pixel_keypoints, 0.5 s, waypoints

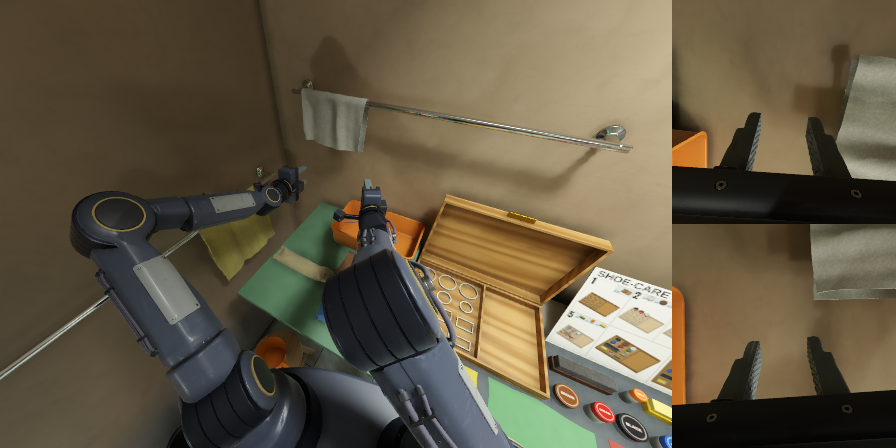R 95 -108 698, 1 -65 76, 1 -76 -65, 40. L -118 -173 799, 35 -49 80, 8 -83 -55, 40. Base. Head 15 45. Camera 736, 0 -70 -71

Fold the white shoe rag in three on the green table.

R514473662515434592516418575 L452443619463396527468412551 B500500500 E501500
